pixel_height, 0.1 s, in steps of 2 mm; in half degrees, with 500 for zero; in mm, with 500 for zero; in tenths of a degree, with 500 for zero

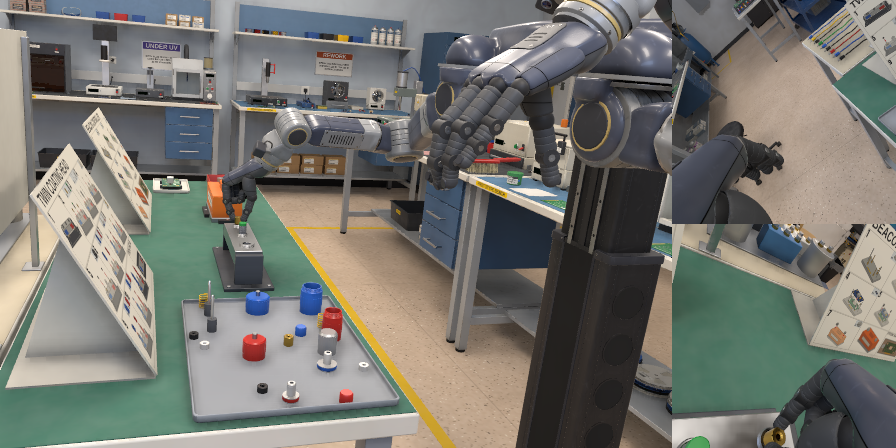R -192 353 1328, 0 100 -1, -95 1 32, 3, tips 15 33 124, 16 59 126, 7 44 67, -10 42 60, -22 40 54. L 154 87 552, 0 100 0, 96 0 27, 96, tips 15 12 123, 21 -106 124, 4 -106 125, -13 -107 122, -28 -104 102. Base. Camera 1314, 2 26 97, 100 -8 0

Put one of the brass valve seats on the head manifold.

R237217478500500500497t500506498i500493498m500500500r500500500l500500500 L495172613 B500500500
